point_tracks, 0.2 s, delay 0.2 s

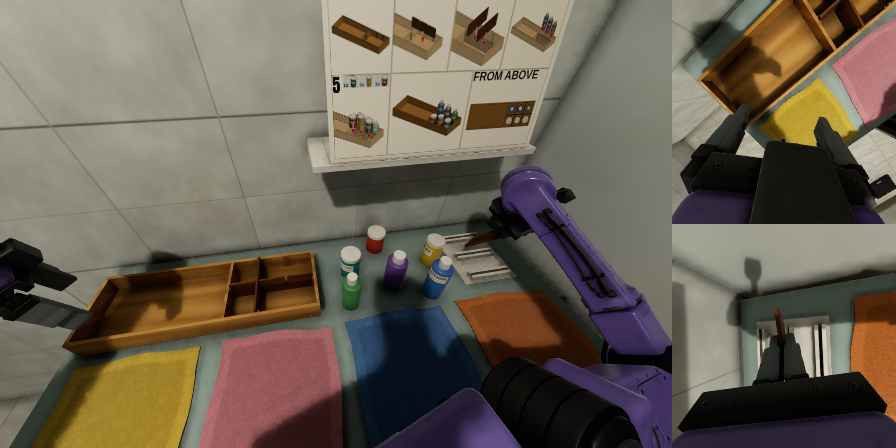R 449 20 618, 40 41 82, 29 79 -54, 9. L -435 122 379, 17 58 79, 77 43 -48, 94. Base. Head -25 42. Camera 1357, 0 -74 -67
0: (514.7, 210.0, 0.520)
1: (500.8, 226.3, 0.626)
2: (508.0, 235.0, 0.611)
10: (-38.8, 265.5, 0.284)
11: (75.7, 319.9, 0.352)
12: (60.2, 279.0, 0.407)
base: (0.000, 0.000, 0.000)
head: (-0.436, 0.732)

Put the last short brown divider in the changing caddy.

0: (528.5, 208.5, 0.454)
1: (501.0, 220.2, 0.569)
2: (508.7, 228.0, 0.560)
10: (-39.3, 265.5, 0.284)
11: (75.4, 319.9, 0.352)
12: (59.9, 278.9, 0.406)
